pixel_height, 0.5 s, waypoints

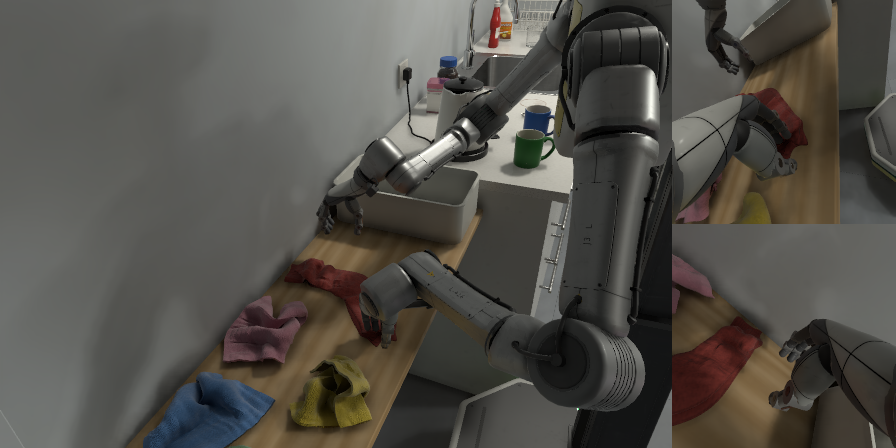R -29 727 1109, 1 100 0, -95 1 32, 59, tips 12 13 134, 25 88 136, 6 89 135, -11 89 132. L 50 787 795, -1 100 0, 15 0 -99, 34, tips 14 -26 134, 25 -76 136, 7 -76 136, -11 -77 131. Camera 818, -3 54 84, 100 6 0

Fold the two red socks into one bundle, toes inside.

R341228091500499501501t500500500i500501500m500500500r500500500 L382325033499491499501t500501499i500500500m500500500r500500500
